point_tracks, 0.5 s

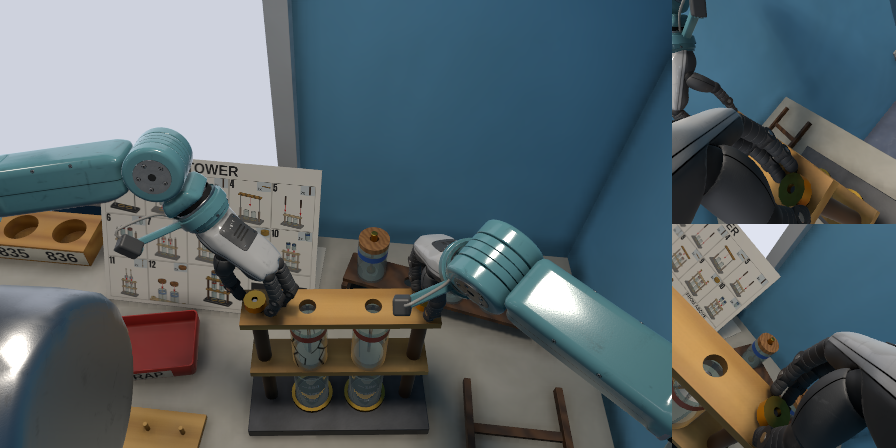R 121 99 713, -1 68 73, -11 -73 68, 32, tips 17 23 124, 23 70 125, 7 70 125. L -107 101 707, -1 68 73, -95 -23 20, 31, tips 12 -23 123, 24 -69 125, 6 -69 125. Base. Camera 894, 1 -68 -73
0: (438.9, 237.0, 0.625)
1: (429.6, 312.6, 0.695)
2: (420.9, 280.7, 0.730)
3: (0.017, 0.023, 0.124)
4: (0.023, 0.070, 0.125)
5: (0.007, 0.070, 0.125)
10: (244.8, 238.8, 0.620)
11: (237.4, 293.3, 0.712)
12: (272.8, 303.4, 0.702)
13: (0.012, -0.023, 0.123)
14: (0.024, -0.069, 0.125)
15: (0.006, -0.069, 0.125)
base: (0.000, 0.000, 0.000)

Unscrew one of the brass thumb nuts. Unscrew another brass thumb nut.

0: (440.3, 237.1, 0.625)
1: (418.2, 302.3, 0.706)
2: (434.1, 289.1, 0.720)
3: (0.015, 0.028, 0.124)
4: (0.023, 0.067, 0.125)
5: (0.006, 0.067, 0.125)
10: (244.3, 240.0, 0.619)
11: (251.8, 286.5, 0.721)
12: (258.1, 312.6, 0.692)
13: (0.015, -0.026, 0.124)
14: (0.024, -0.067, 0.125)
15: (0.006, -0.067, 0.125)
